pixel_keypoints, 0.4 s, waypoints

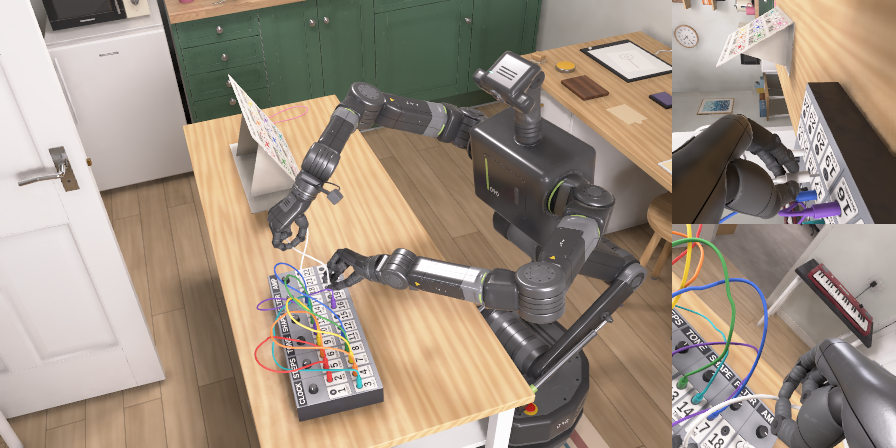R -106 56 1533, 6 77 63, -88 34 -33, 0, tips 17 39 108, 19 50 108, 6 45 62, -10 43 56, -22 42 51. L -13 144 1589, -72 58 37, 24 71 -66, 4, tips 15 -36 124, 24 -55 125, 6 -55 125, -10 -43 56, -22 -42 50. Base. Camera 1213, -6 -77 -63

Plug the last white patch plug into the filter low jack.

R450480504460536505449542503t504523484i505480484m500499500r500500500l501500500 L530549504495594506494587503t504485495i498509496m500506497r500501500l501500500 B500500500
